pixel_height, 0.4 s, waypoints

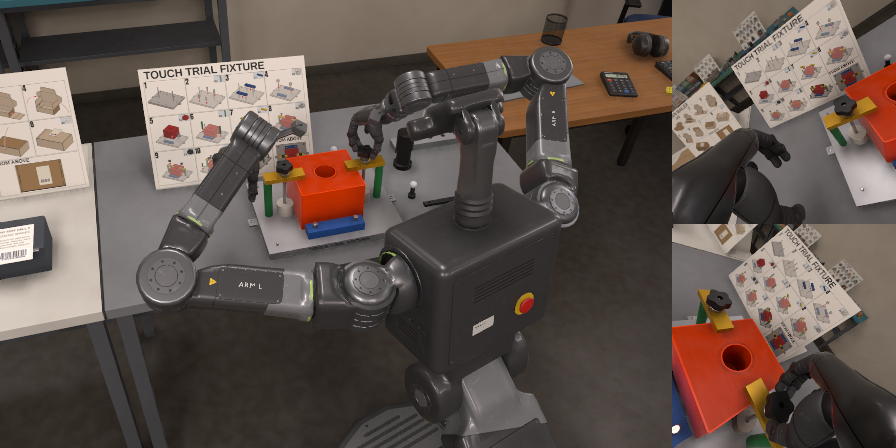R 102 912 1286, 0 100 0, -74 0 68, 33, tips 15 21 124, 24 69 126, 6 69 125, -10 43 56, -22 42 51. L -162 872 1084, 0 100 0, 53 0 -85, 55, tips 15 -12 124, 24 -82 126, 6 -81 126, -10 -40 66, -21 -39 59. Base. Camera 1084, 2 67 74, 100 -4 0

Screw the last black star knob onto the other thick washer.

R364150169500503500485t502518496i499491498m500491497r500500500l501500500 L243185212500500500501t500500500i500500500r500500500l500500500 B500500500
